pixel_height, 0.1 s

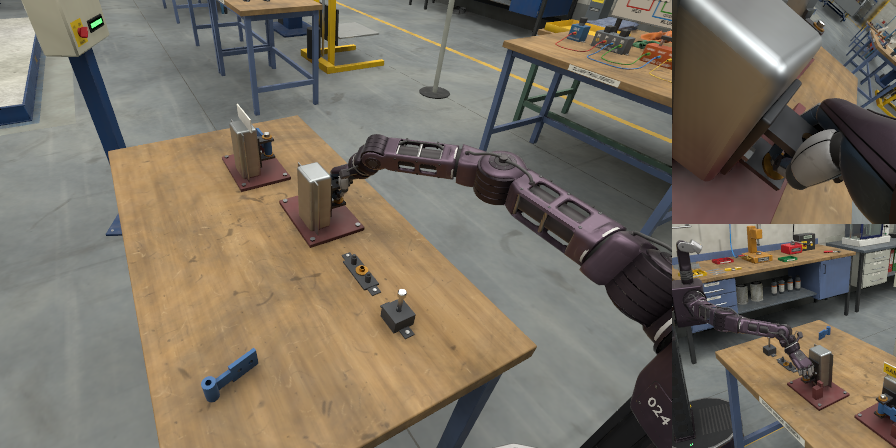R 21 610 855, -12 99 -6, -54 -1 84, 0, tips 14 38 101, 19 45 103, 5 40 100, -8 34 48, -18 34 43. Base. Camera 681, 2 64 77, 100 -3 0

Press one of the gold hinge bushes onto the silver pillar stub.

R337200058499500498500t500495502i501502502m500506504r500501500l500501500
